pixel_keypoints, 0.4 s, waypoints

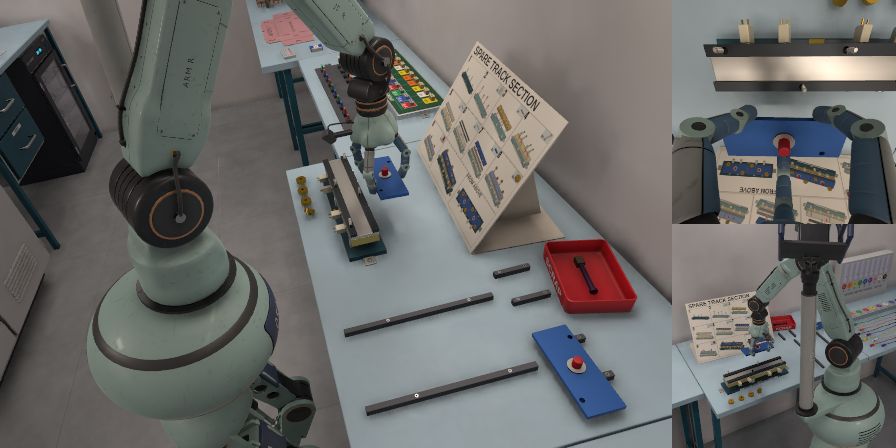R 88 -100 986, 13 77 63, 31 -63 71, 74, tips 0 -43 146, 37 24 146, -42 24 150. Base. Camera 677, -13 -76 -63

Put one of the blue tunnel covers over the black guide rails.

R496325576498413579508385564t500506499i490500498m517491497 B500500500
